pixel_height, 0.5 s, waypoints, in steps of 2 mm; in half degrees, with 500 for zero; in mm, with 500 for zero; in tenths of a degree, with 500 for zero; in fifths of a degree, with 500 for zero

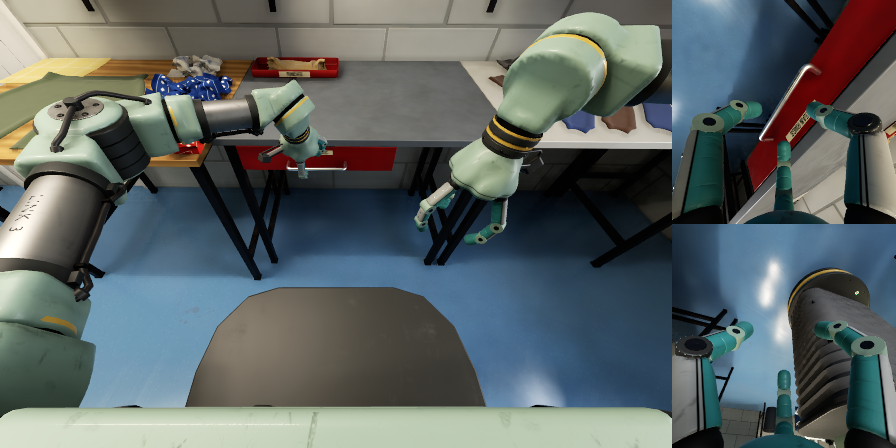R 192 340 274, -16 99 -4, -21 -7 -97, 78, tips 0 -47 147, 41 23 147, -40 23 147. L -85 432 566, 1 86 51, -86 -25 44, 59, tips 0 38 147, 32 -18 147, -32 -19 147. Base. Head 0 52. Camera 1201, 0 79 62, 100 0 0

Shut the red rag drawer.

R445220430500500500510t500495500i504503500m496503500 L293158401498503501515t500508500i507495500m493497500 B500500500 E500499
